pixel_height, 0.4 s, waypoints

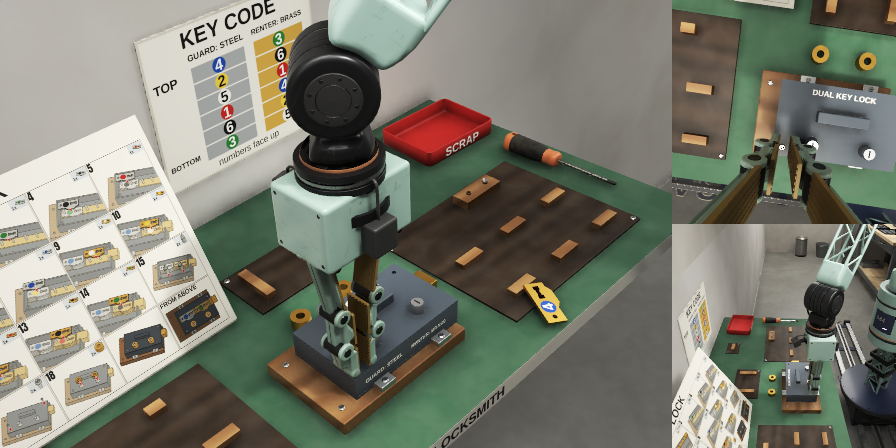R -32 670 676, -1 100 -1, 72 1 69, 14. Base. Camera 750, -5 59 81, 100 8 0

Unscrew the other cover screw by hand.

R345352080501500499499 B500500499
